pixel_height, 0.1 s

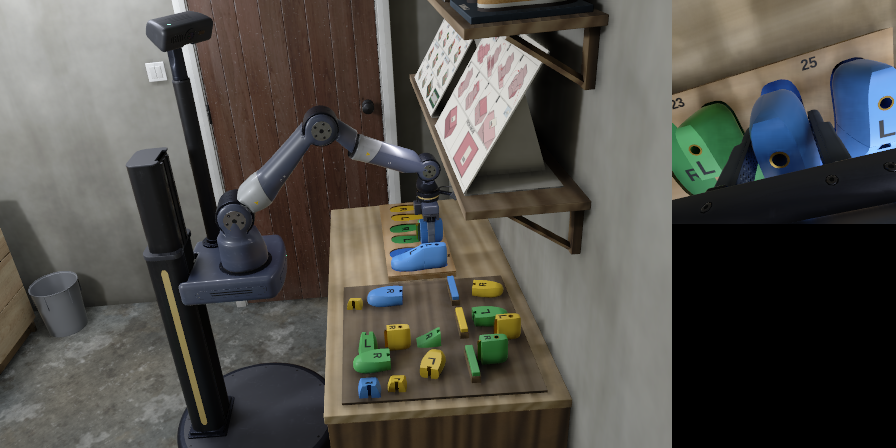R 198 925 1687, 1 100 -1, 0 -1 -100, 50. Base. Camera 1005, -5 45 89, 99 10 0

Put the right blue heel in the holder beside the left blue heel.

R429235072500500500490 B500500500
